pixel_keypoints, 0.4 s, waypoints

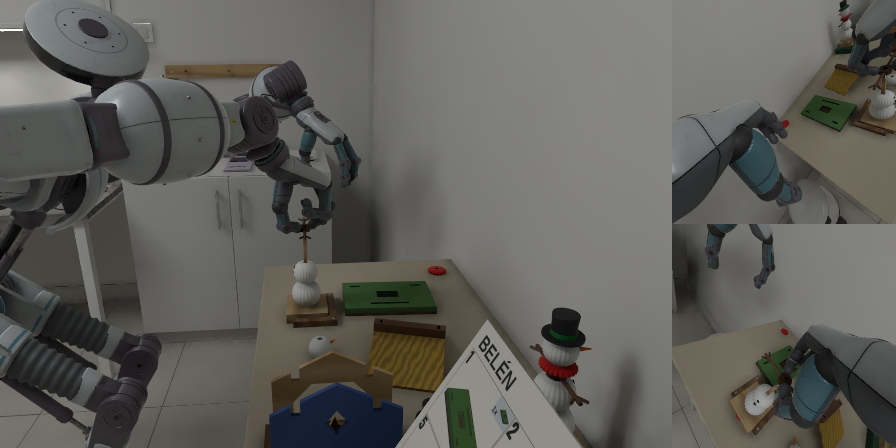R -58 14 989, 2 94 34, 85 -20 49, 9, tips 24 36 133, 26 76 135, 8 55 84. L -24 -115 1239, 1 94 33, -92 -13 38, 85, tips 21 -5 153, 34 -111 155, 9 -111 154. Base. Camera 522, -1 -94 -33

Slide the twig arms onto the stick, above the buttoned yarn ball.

R467435505464524507475520504t500502499i500497499m500500500 L488356500469426501510432499t500500500i500500500m500500500 B500500500
